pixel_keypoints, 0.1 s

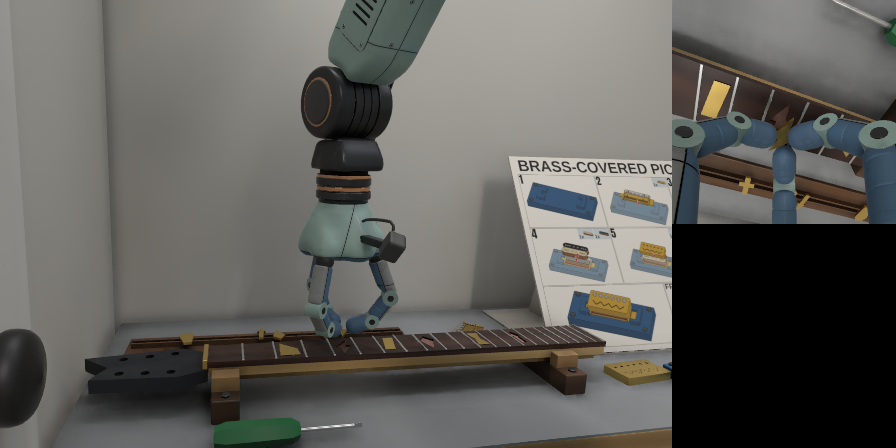R 3 122 570, -3 99 16, -100 -2 -4, 10, tips 0 -15 133, 11 6 133, -10 6 133. Base. Camera 1157, 3 -99 -16

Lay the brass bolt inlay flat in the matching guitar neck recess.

R507515500515670500493669500t500502499i499499499m501499499
